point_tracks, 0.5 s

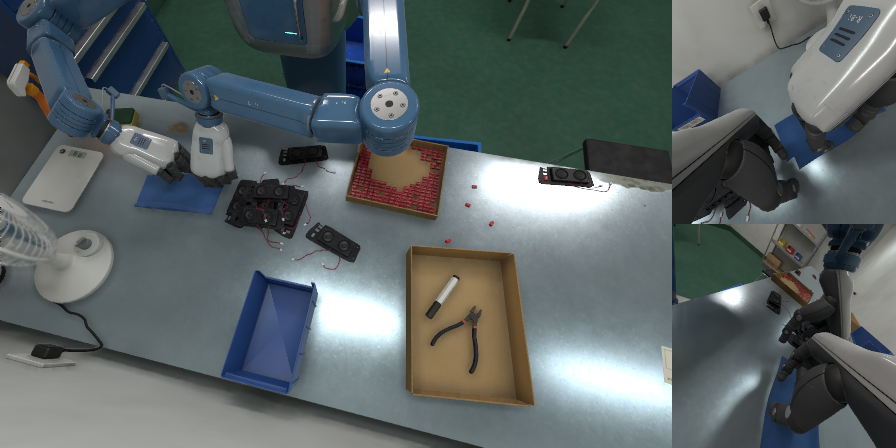R -476 -164 935, 3 38 92, 98 16 -10, 22, tips 21 36 177, 29 97 178, 3 62 105, -14 58 93, -30 55 85. L -354 -156 921, -5 17 98, 13 -98 18, 23, tips 21 -36 176, 21 -97 178, 9 -62 105, -14 -58 94, -30 -56 85. Camera 830, -2 -38 -93
0: (157.9, 145.9, 0.824)
1: (173.8, 168.8, 0.937)
2: (186.6, 170.8, 0.932)
3: (0.021, 0.036, 0.177)
4: (0.029, 0.097, 0.178)
5: (0.003, 0.062, 0.105)
6: (-0.014, 0.058, 0.093)
7: (-0.030, 0.055, 0.085)
10: (203.4, 156.0, 0.803)
11: (219.6, 164.7, 0.925)
12: (216.8, 178.1, 0.918)
13: (0.021, -0.036, 0.176)
14: (0.021, -0.097, 0.178)
15: (0.009, -0.062, 0.105)
16: (-0.014, -0.058, 0.094)
17: (-0.030, -0.056, 0.085)

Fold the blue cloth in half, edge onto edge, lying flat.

0: (161.6, 149.8, 0.841)
1: (177.1, 172.0, 0.954)
2: (189.1, 173.9, 0.950)
3: (0.022, 0.040, 0.176)
4: (0.027, 0.096, 0.178)
5: (0.004, 0.062, 0.105)
6: (-0.014, 0.057, 0.094)
7: (-0.030, 0.056, 0.085)
10: (206.4, 159.4, 0.819)
11: (221.8, 167.6, 0.941)
12: (219.1, 180.8, 0.934)
13: (0.021, -0.035, 0.176)
